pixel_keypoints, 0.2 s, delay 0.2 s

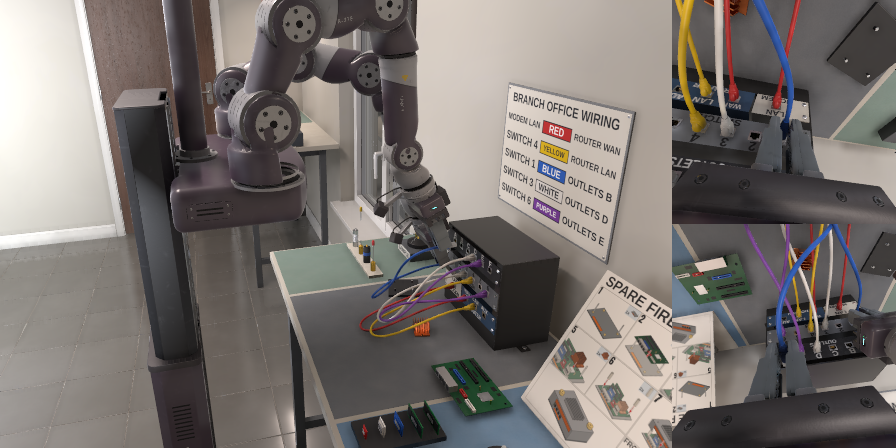R 224 37 1155, 42 79 44, -26 -36 90, 12. L 267 91 1368, 42 80 44, -25 -36 90, 12. Base. Camera 735, -2 -93 -38

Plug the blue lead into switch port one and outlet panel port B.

R584456500606527505602522496 L591495502606550498609554506 B500500500
